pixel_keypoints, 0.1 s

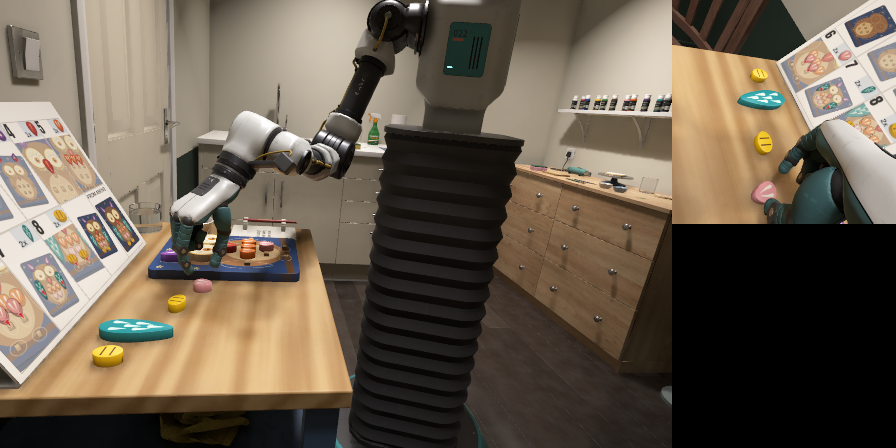R -212 62 632, -9 96 28, -66 15 -74, 17, tips 15 25 124, 15 69 125, 7 44 74, -10 40 66, -21 39 59. Base. Camera 305, 9 -95 -28

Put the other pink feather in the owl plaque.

R367451502378557505355565499t500499500i500500500m500500500r500500500l500500499 B500500500
